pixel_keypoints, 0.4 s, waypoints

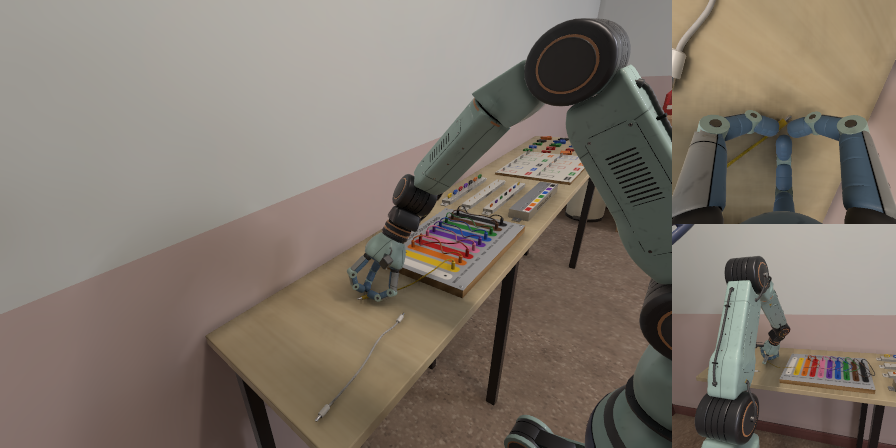R 65 161 782, -41 88 22, -70 -46 54, 11, tips 0 -15 130, 11 7 129, -11 6 130. Base. Camera 495, -9 -90 -42

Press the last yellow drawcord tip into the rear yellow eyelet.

R550540505533614502520600507t500496502i504502503m495502504 B500500500
